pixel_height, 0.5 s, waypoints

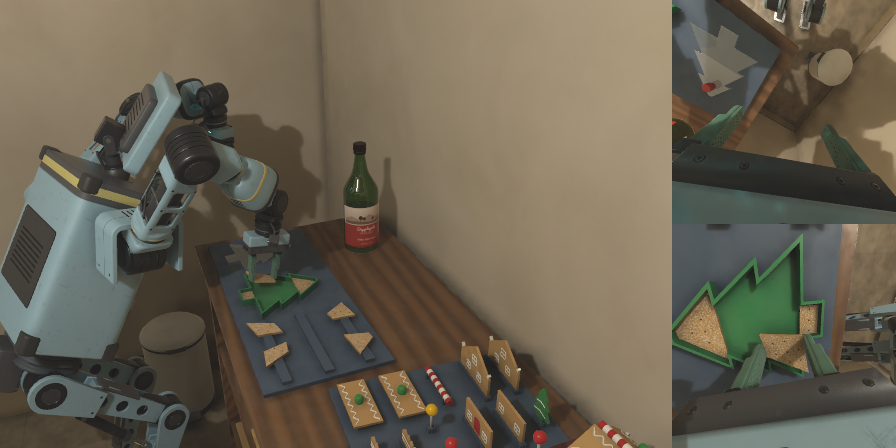R -220 793 1351, -16 98 -10, -86 -19 -48, 53. L -372 610 1715, 0 100 0, -65 0 76, 110. Base. Camera 855, -1 43 90, 100 3 0

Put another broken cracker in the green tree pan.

R260272059500518501498 L220163245 B500500500
